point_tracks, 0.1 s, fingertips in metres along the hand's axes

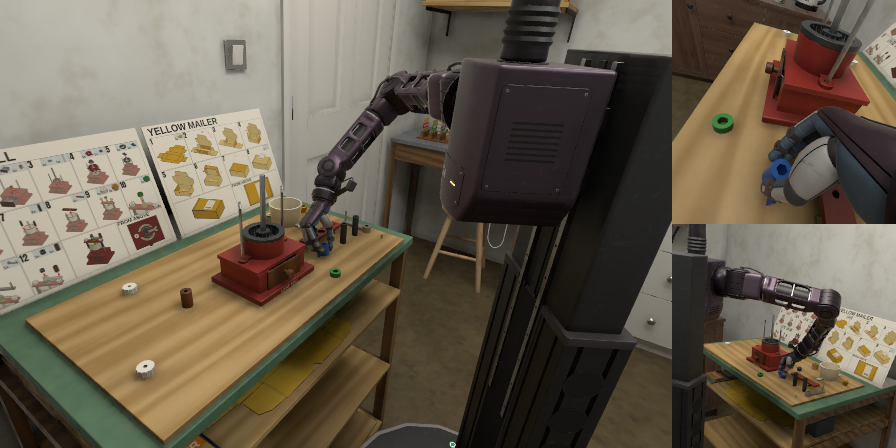R -35 59 999, 26 95 15, -80 30 -52, 18, tips 13 15 104, 20 44 105, 5 48 106, -9 34 55, -18 32 50. Base. Camera 523, 5 -90 -43
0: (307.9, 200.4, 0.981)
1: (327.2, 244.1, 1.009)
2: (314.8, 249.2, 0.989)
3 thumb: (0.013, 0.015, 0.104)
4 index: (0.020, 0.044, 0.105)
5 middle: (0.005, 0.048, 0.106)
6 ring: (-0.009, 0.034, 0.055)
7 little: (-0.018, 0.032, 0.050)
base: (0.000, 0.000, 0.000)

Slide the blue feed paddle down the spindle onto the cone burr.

0: (307.9, 200.3, 0.981)
1: (324.5, 245.2, 1.005)
2: (317.6, 248.0, 0.994)
3 thumb: (0.013, 0.030, 0.102)
4 index: (0.019, 0.041, 0.104)
5 middle: (0.005, 0.044, 0.104)
6 ring: (-0.009, 0.034, 0.053)
7 little: (-0.017, 0.032, 0.049)
